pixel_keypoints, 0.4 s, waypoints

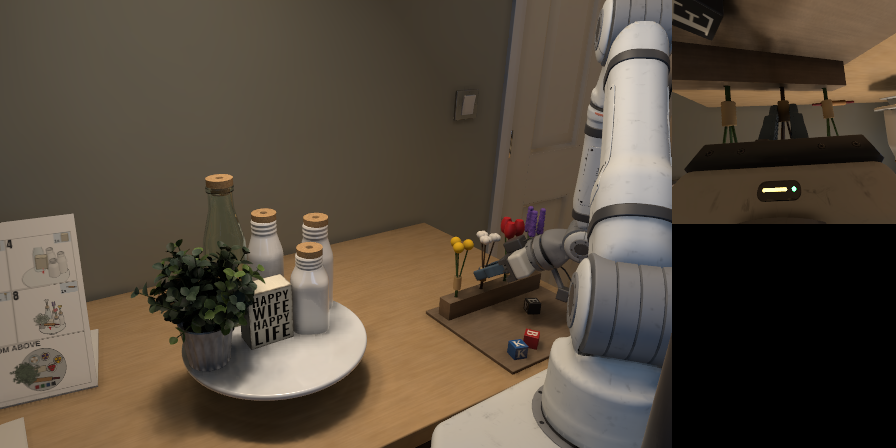R 309 102 1115, -64 33 69, -63 28 -72, 15. Base. Camera 591, 0 -93 -37

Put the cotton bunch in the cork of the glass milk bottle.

R697538496649560494642567499 B500500500
